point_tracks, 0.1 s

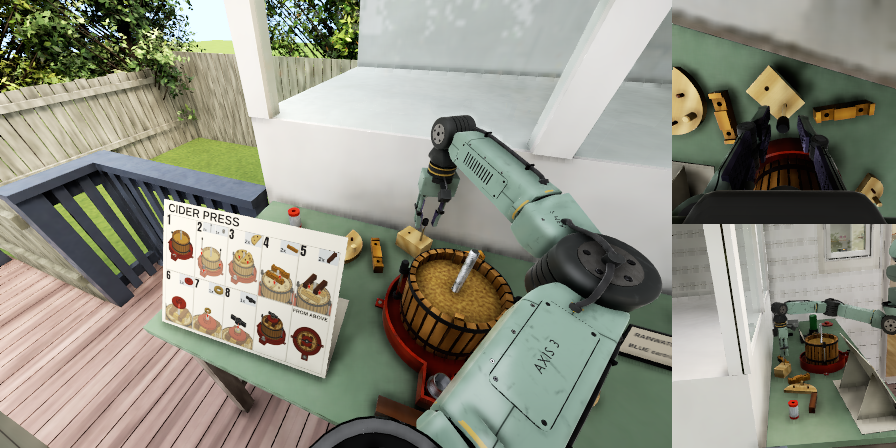R 258 -14 698, 1 77 64, 99 7 -9, 35. Base. Head 22 40. Camera 1350, 0 -77 -64
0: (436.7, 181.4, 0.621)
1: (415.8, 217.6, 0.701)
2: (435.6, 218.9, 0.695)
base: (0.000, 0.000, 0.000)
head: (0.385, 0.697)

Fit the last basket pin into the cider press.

0: (436.6, 181.3, 0.621)
1: (420.7, 217.8, 0.699)
2: (430.6, 218.5, 0.697)
head: (0.382, 0.697)
